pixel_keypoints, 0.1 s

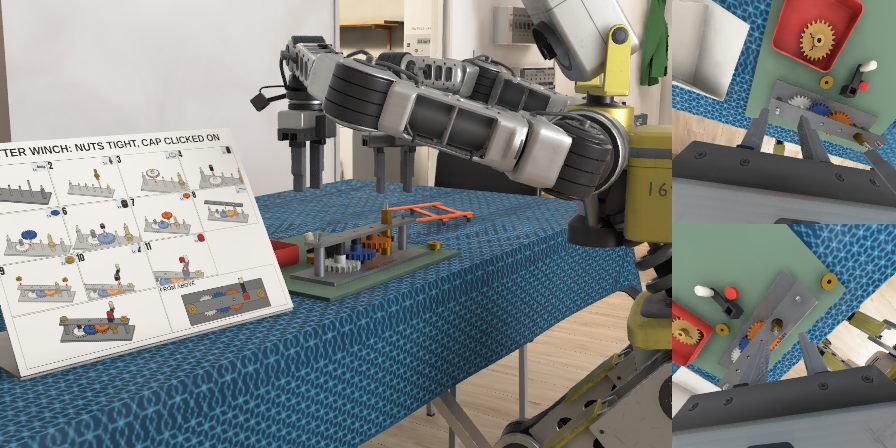R 105 -69 1566, 0 98 18, 96 -5 26, 41. L -46 -68 1429, 0 98 18, 50 -15 85, 41. Base. Camera 367, 0 -98 -19

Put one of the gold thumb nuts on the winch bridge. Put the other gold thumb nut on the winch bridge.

R576348522565447514586442530 L474344533483446533466452533
